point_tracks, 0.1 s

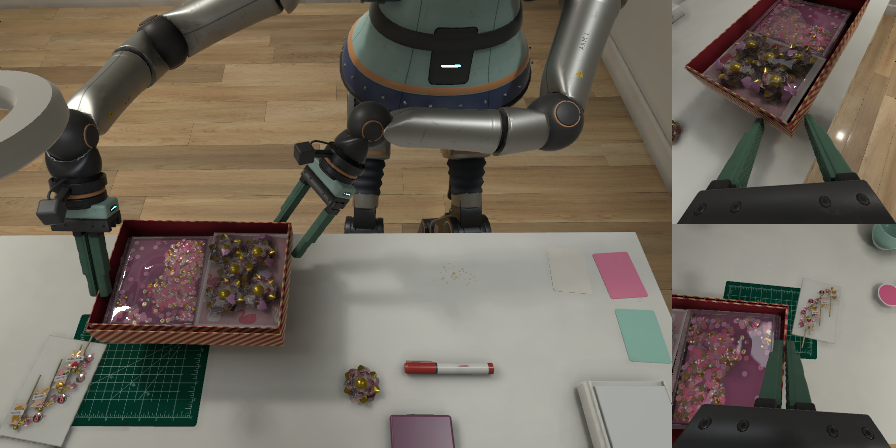R -353 95 690, -2 92 38, -100 -2 1, 4. L -79 21 769, -56 74 37, -57 -67 48, 56. Camera 731, -2 -56 -83
0: (83.9, 211.2, 0.645)
1: (107.0, 286.5, 0.690)
2: (91.2, 286.0, 0.691)
10: (328.1, 180.0, 0.724)
11: (276.3, 220.6, 0.787)
12: (299.8, 251.7, 0.751)

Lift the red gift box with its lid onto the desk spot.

0: (88.7, 210.6, 0.645)
1: (113.3, 285.5, 0.691)
2: (99.9, 285.5, 0.691)
10: (324.3, 178.0, 0.721)
11: (271.4, 218.4, 0.780)
12: (292.8, 248.3, 0.747)
